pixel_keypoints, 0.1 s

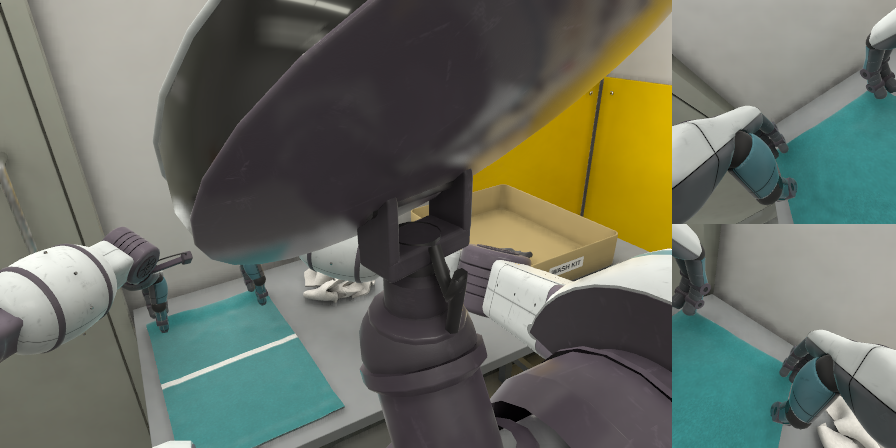R -189 160 1181, 7 90 43, -42 -37 83, 46, tips 22 25 153, 30 91 154, 6 91 154. L -393 207 1102, 8 89 44, 42 37 -83, 46, tips 21 -25 153, 30 -91 154, 6 -91 154. Base. Camera 704, -8 -90 -44

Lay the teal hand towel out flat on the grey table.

R414534502426610499418589504t500500500i500501500m500501500 L314571502329651500324625504t500500500m500499500 B500500500
